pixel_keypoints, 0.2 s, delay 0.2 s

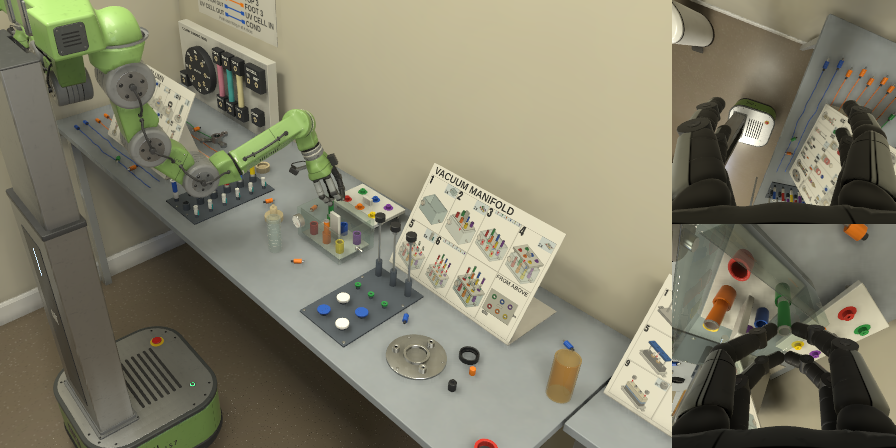R 0 -76 2007, 40 77 49, 14 -59 80, 13, tips 18 -14 147, 18 16 147, -18 7 144, -18 -7 144. L -999 -509 2320, 0 82 57, 54 -48 69, 126, tips 18 74 147, 18 -74 147, -18 -74 147, -18 74 147. Base. Camera 1204, 0 -82 -58

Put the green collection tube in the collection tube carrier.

R482409500498465498500453502t500496499i500503499m500506500r500494500 L193219500 B500500500
